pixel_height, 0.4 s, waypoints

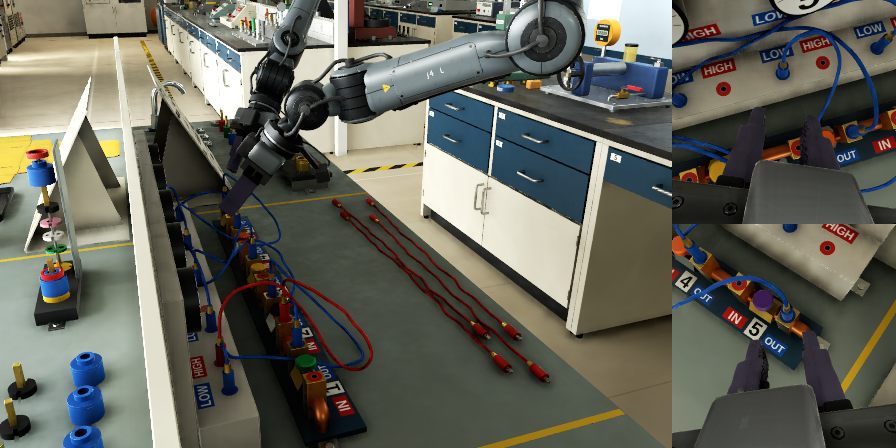R -197 379 1209, -32 79 -52, -89 -6 46, 32. L -173 358 950, -62 78 1, 10 7 99, 32. Base. Camera 493, 0 39 92, 100 0 0

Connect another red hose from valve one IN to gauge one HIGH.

R263164119542480496500 L290201154474525464500 B500500500
